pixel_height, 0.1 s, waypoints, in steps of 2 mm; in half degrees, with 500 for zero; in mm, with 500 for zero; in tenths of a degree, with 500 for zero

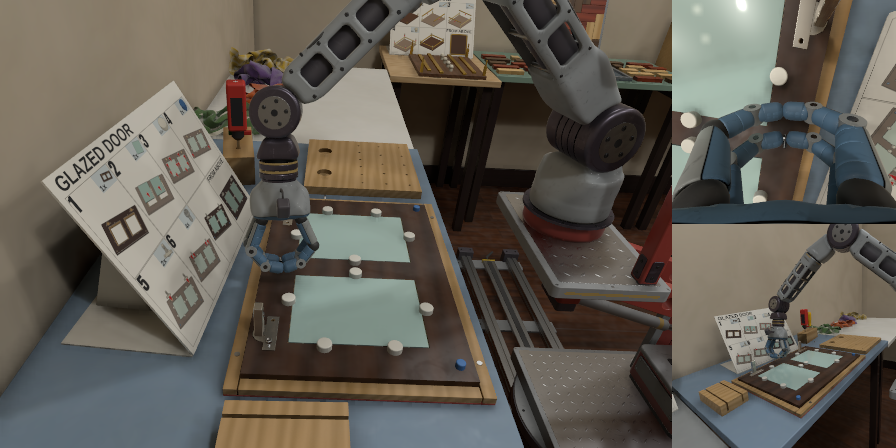R -62 488 642, 5 96 -26, -98 0 -19, 0, tips 18 -7 130, 18 6 130, -18 10 131, -18 -9 131. Base. Camera 1356, 3 53 85, 100 -5 0

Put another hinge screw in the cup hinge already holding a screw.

R280269436489505498500t500501499i500498499m500495498r500504498 B500500500
